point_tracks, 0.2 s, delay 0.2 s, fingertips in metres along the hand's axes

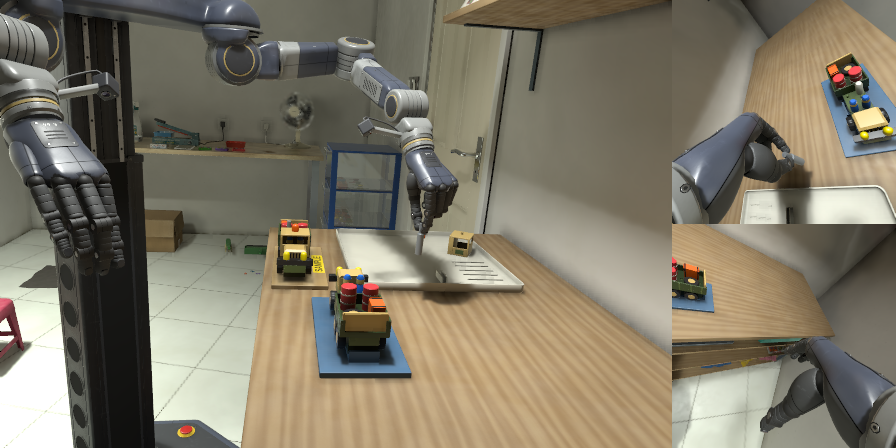R -280 24 545, -6 96 27, 80 21 -57, 96, tips 15 -12 123, 21 106 124, 4 106 125, -13 107 122, -28 104 102. L 159 3 912, -6 96 28, -41 -28 87, 0, tips 15 -37 124, 16 -58 125, 7 -45 63, -10 -41 56, -22 -41 51. Base. Camera 387, 6 -96 -27
0: (73.0, 134.9, 0.513)
1: (57.1, 232.8, 0.578)
2: (110.1, 257.3, 0.512)
3 thumb: (0.015, -0.012, 0.123)
4 index: (0.021, 0.106, 0.124)
5 middle: (0.004, 0.106, 0.125)
6 ring: (-0.013, 0.107, 0.122)
7 little: (-0.028, 0.104, 0.102)
10: (427.7, 160.0, 0.878)
11: (417.7, 223.0, 0.920)
12: (423.8, 226.0, 0.903)
13 thumb: (0.015, -0.037, 0.124)
14 index: (0.016, -0.058, 0.125)
15 middle: (0.007, -0.045, 0.063)
16 ring: (-0.010, -0.041, 0.056)
17 little: (-0.022, -0.041, 0.051)
base: (0.000, 0.000, 0.000)

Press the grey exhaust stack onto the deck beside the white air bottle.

0: (72.9, 135.1, 0.513)
1: (57.0, 233.0, 0.578)
2: (110.0, 257.6, 0.512)
10: (408.4, 154.4, 0.802)
11: (396.7, 223.8, 0.841)
12: (406.1, 226.6, 0.828)
13 thumb: (0.016, -0.050, 0.120)
14 index: (0.018, -0.045, 0.121)
16 ring: (-0.010, -0.042, 0.056)
17 little: (-0.021, -0.041, 0.051)
